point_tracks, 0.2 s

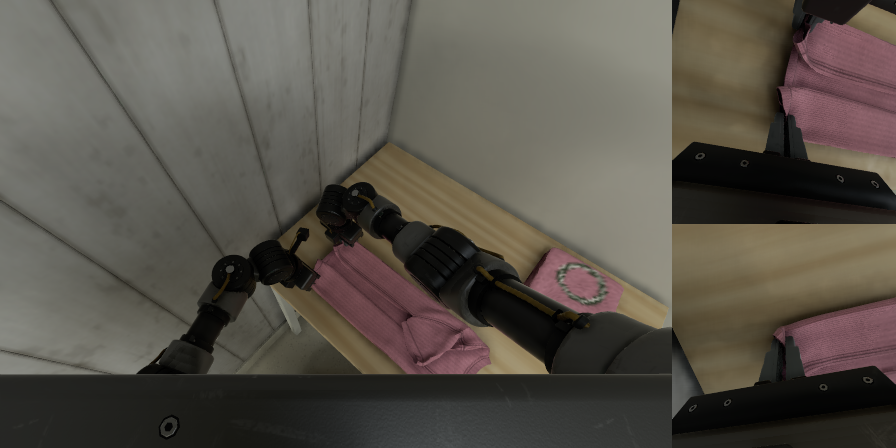R 26 46 908, 13 43 90, 75 55 -37, 7. L -66 133 852, 33 26 91, 74 52 -42, 4. Base. Head 0 58. Camera 826, 0 -53 -85
0: (338.7, 221.0, 0.800)
1: (340.4, 236.5, 0.913)
2: (347.5, 241.8, 0.903)
10: (289.7, 267.0, 0.743)
11: (313.6, 275.4, 0.847)
12: (307.4, 270.3, 0.857)
base: (0.000, 0.000, 0.000)
head: (0.000, 1.012)

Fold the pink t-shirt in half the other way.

0: (342.8, 220.1, 0.780)
1: (341.9, 234.4, 0.894)
2: (349.4, 240.2, 0.885)
10: (289.5, 265.8, 0.725)
11: (313.8, 273.6, 0.830)
12: (308.4, 269.1, 0.838)
